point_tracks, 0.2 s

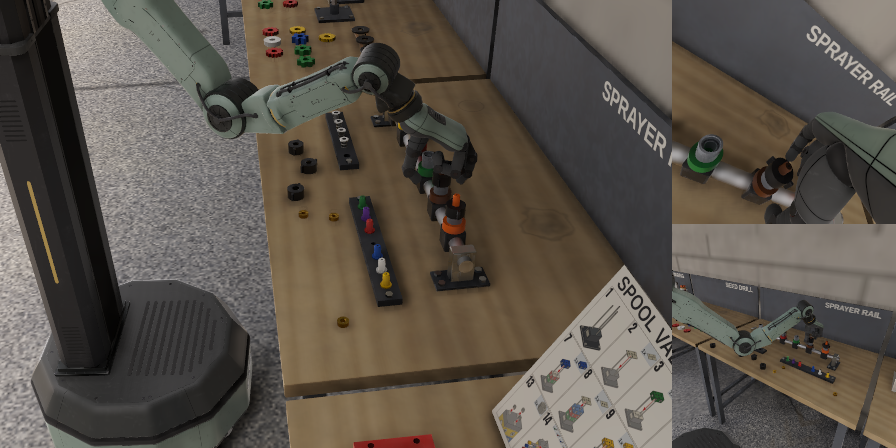R 196 -87 1442, 1 82 58, 100 2 -5, 42, tips 18 15 142, 19 98 143, 8 52 85, -14 48 77. Base. Camera 1685, -1 -82 -58
0: (442.0, 120.9, 1.372)
1: (421.4, 176.8, 1.443)
2: (453.8, 177.4, 1.440)
3: (0.018, 0.015, 0.142)
4: (0.019, 0.098, 0.143)
5: (0.008, 0.052, 0.085)
6: (-0.014, 0.048, 0.077)
base: (0.000, 0.000, 0.000)

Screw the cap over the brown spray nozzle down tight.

0: (438.5, 119.0, 1.366)
1: (415.0, 175.2, 1.437)
2: (453.4, 176.0, 1.434)
3: (0.021, 0.004, 0.149)
4: (0.019, 0.106, 0.150)
5: (0.008, 0.053, 0.089)
6: (-0.014, 0.048, 0.079)
